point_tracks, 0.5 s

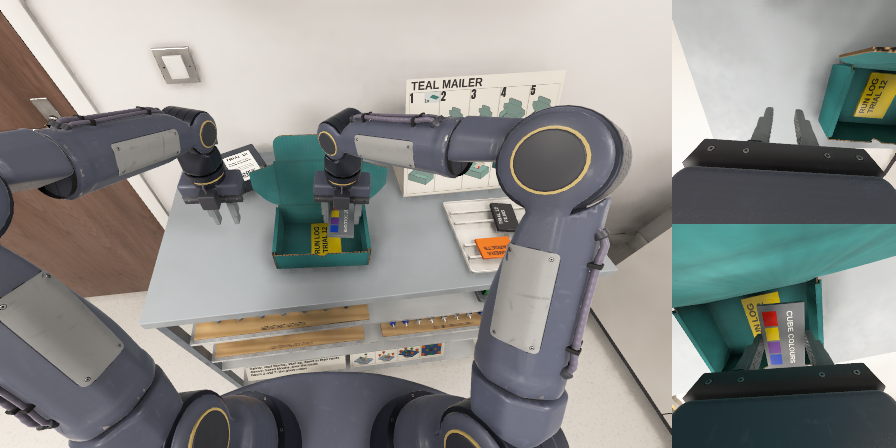R 12 -15 685, 0 61 79, 100 4 -3, 57. L -239 -13 662, 0 61 79, 100 -4 3, 30. Base. Head 0 52. Camera 1493, 0 -61 -79
0: (341.4, 177.6, 0.591)
1: (323.5, 215.5, 0.687)
2: (357.4, 217.0, 0.684)
10: (208.0, 176.7, 0.567)
11: (237.7, 216.4, 0.662)
12: (214.6, 217.3, 0.661)
base: (0.000, 0.000, 0.000)
head: (-0.001, 0.908)

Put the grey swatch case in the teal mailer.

0: (320.9, 179.3, 0.599)
1: (307.4, 217.9, 0.693)
2: (338.4, 216.6, 0.695)
10: (207.9, 176.6, 0.567)
11: (237.6, 216.5, 0.662)
12: (214.6, 217.3, 0.661)
head: (-0.003, 0.908)
